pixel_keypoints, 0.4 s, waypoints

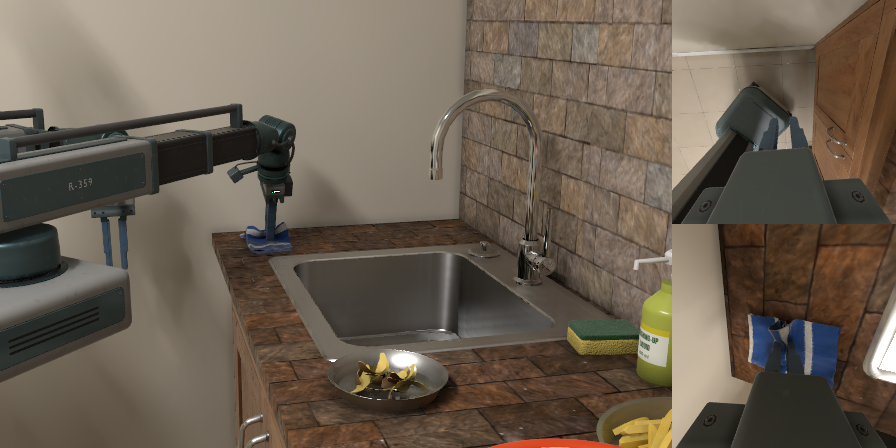R -144 19 1802, -9 84 54, 22 54 -81, 7. L -427 77 1621, 1 97 25, 96 -7 27, 16. Camera 486, 0 -97 -25

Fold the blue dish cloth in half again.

R434430493428483504430493509 L277468500
